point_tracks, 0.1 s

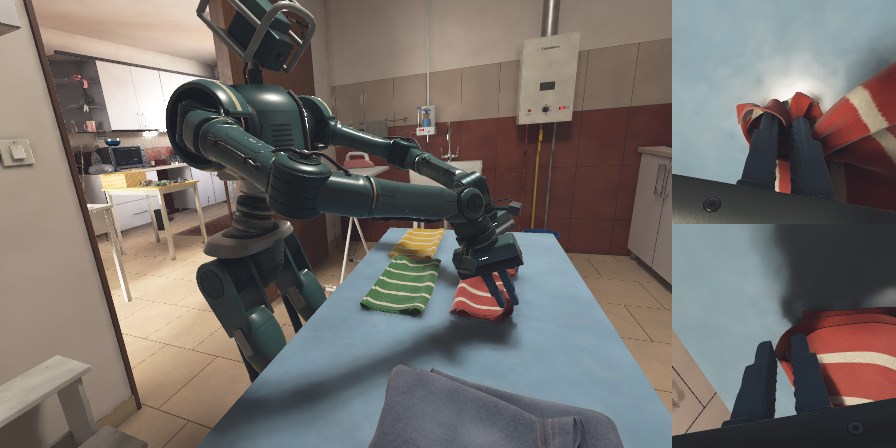R 327 143 637, 49 86 17, -78 34 52, 13. L 416 97 819, 45 89 8, -85 45 -28, 11. Base. Camera 1172, -8 -96 -25
0: (480.1, 245.0, 0.616)
1: (515.1, 295.9, 0.629)
2: (496.8, 299.8, 0.646)
10: (484.0, 218.8, 0.810)
11: (499.7, 265.3, 0.815)
12: (508.6, 259.3, 0.823)
base: (0.000, 0.000, 0.000)

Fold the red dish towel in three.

0: (480.1, 244.9, 0.616)
1: (515.8, 295.7, 0.628)
2: (496.2, 299.8, 0.647)
10: (483.9, 218.7, 0.810)
11: (498.8, 265.9, 0.814)
12: (509.3, 258.6, 0.824)
